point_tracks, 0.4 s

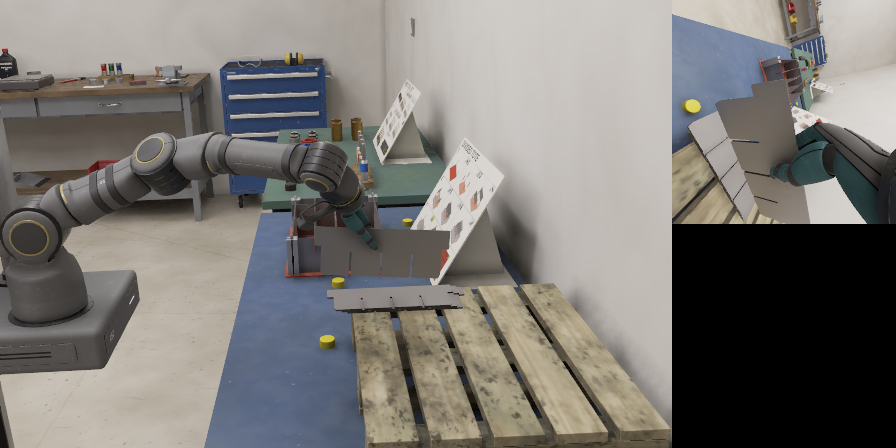R 64 34 1243, 53 80 29, -5 -32 95, 0, tips 13 35 105, 20 46 105, 6 46 106. Base. Camera 1444, -3 -95 -32
0: (335.6, 187.1, 1.208)
1: (371.6, 244.1, 1.234)
2: (370.6, 240.2, 1.253)
3: (0.013, 0.035, 0.105)
4: (0.020, 0.046, 0.105)
5: (0.006, 0.046, 0.106)
base: (0.000, 0.000, 0.000)

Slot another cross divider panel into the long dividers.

0: (335.6, 186.7, 1.210)
1: (371.7, 243.6, 1.236)
2: (370.6, 239.7, 1.255)
3: (0.015, 0.055, 0.097)
4: (0.018, 0.038, 0.102)
5: (0.004, 0.036, 0.100)
base: (0.006, 0.076, 0.000)
